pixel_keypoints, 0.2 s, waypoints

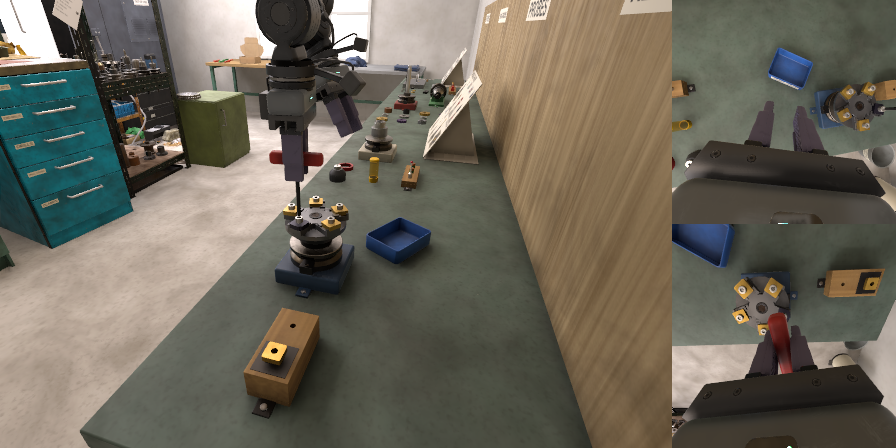R -62 -85 547, -1 87 50, -13 49 -86, 21. L 30 -202 735, 40 90 19, -57 41 -72, 30. Base. Camera 424, 1 -87 -50

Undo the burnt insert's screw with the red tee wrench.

R456297500464415481456420519 L490273500 B500500500
